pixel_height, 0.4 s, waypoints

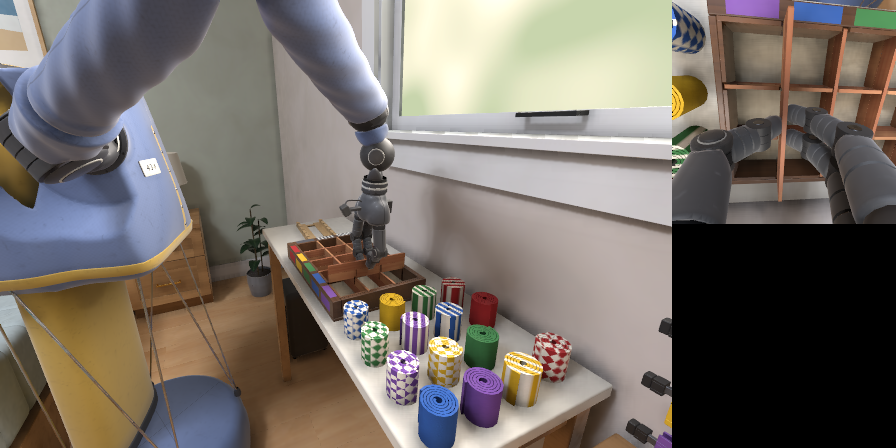R 71 340 742, -7 100 7, -38 -9 92, 0, tips 0 -12 175, 15 9 177, -15 10 177. Base. Camera 434, -1 31 95, 100 3 0

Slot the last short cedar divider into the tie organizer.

R367261086502500495500t500522488i500483492m500483492 B500500500
